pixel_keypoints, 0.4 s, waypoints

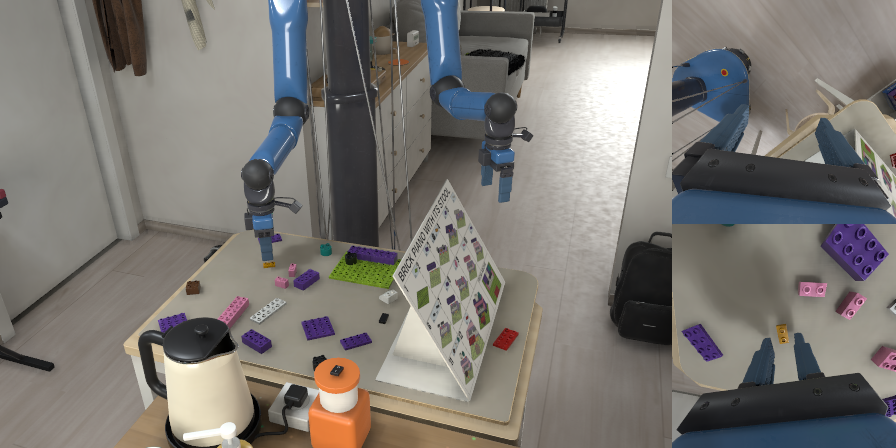R -180 73 1700, 5 87 49, 12 48 -87, 30. L 420 -92 1719, 6 87 49, 22 46 -86, 94. Base. Camera 938, -6 -87 -49

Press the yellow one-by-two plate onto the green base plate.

R427485504431538504431553504 L660383500 B500500500
